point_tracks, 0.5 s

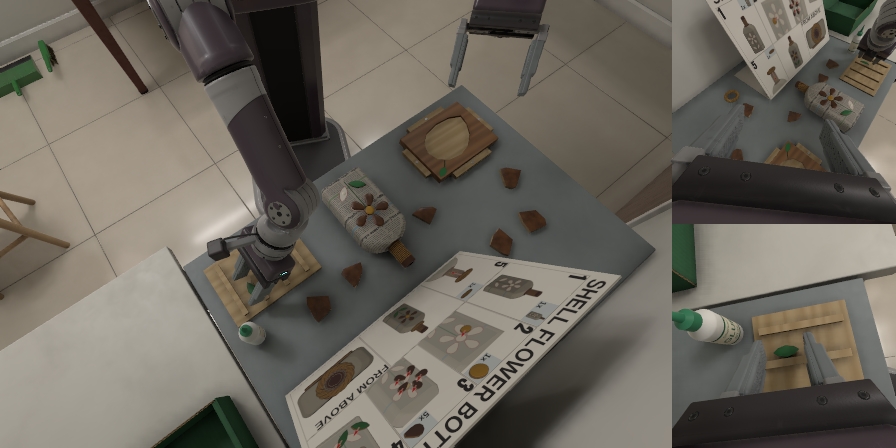R -159 112 647, -43 64 63, -60 -73 33, 47. L 238 -222 557, -17 95 25, -92 -25 30, 94. Base. Camera 675, -2 -39 -92
0: (268.4, 244.9, 0.571)
1: (257.5, 299.3, 0.636)
2: (238.6, 270.4, 0.658)
10: (509.3, -3.5, 0.526)
11: (449.6, 77.1, 0.574)
12: (525.8, 86.5, 0.540)
base: (0.000, 0.000, 0.000)

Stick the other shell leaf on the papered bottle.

0: (267.3, 249.0, 0.578)
1: (256.8, 302.6, 0.642)
2: (238.0, 274.0, 0.665)
10: (509.4, -3.5, 0.526)
11: (449.6, 77.1, 0.574)
12: (525.9, 86.5, 0.540)
